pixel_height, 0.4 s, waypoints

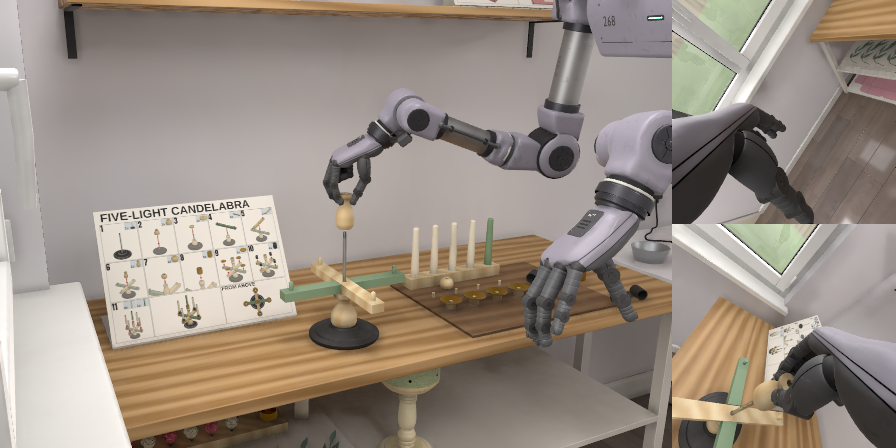R 22 305 1347, -9 99 7, -99 -8 -11, 12, tips 15 33 123, 21 58 125, 5 62 126, -12 43 56, -28 40 51. L 295 314 730, 17 97 -14, 98 -16 13, 96, tips 15 12 123, 26 -105 124, 5 -106 125, -16 -106 122, -40 -102 103. Base. Camera 618, 0 26 97, 100 0 0

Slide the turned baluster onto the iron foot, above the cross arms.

R345204299500500500488t503526489i499488495m500480490r500499500l500500500 L581321303 B500500500
